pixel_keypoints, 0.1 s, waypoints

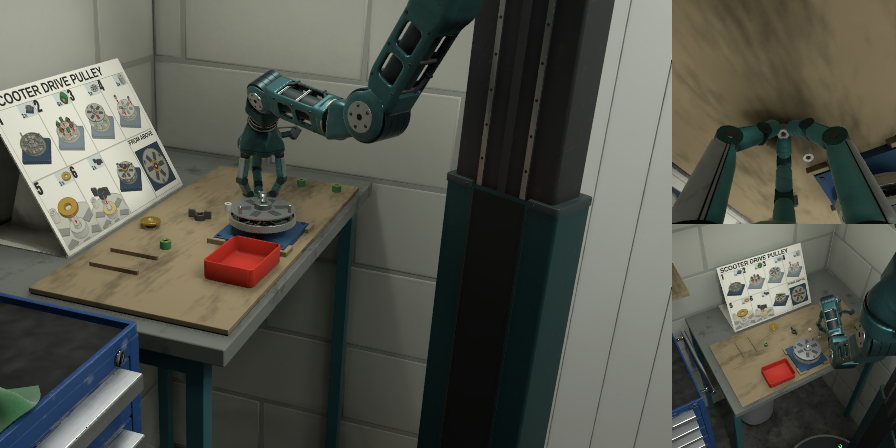R -157 -59 1651, -6 93 37, 25 37 -90, 9, tips 0 -14 152, 11 6 151, -11 6 151. Base. Camera 594, 6 -93 -37

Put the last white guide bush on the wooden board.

R425372500422453497425458502t500502499i499499499m502499499 B500500499
